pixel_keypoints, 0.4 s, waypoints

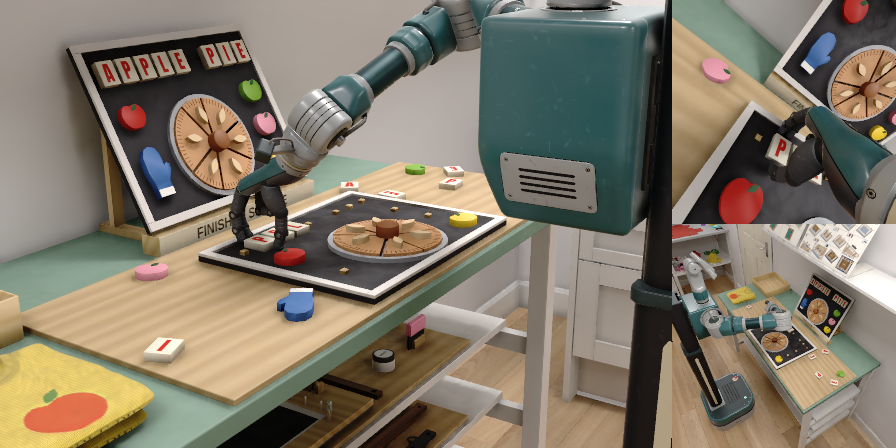R -116 21 1399, 0 95 32, -80 -19 56, 51, tips 15 13 124, 24 80 126, 6 80 125, -10 40 66, -22 39 60. Base. Camera 480, -2 -95 -30

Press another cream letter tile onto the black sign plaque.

R423408500438524503411513497t500505500i500489500m500492500r500500500l500500500 B500500500
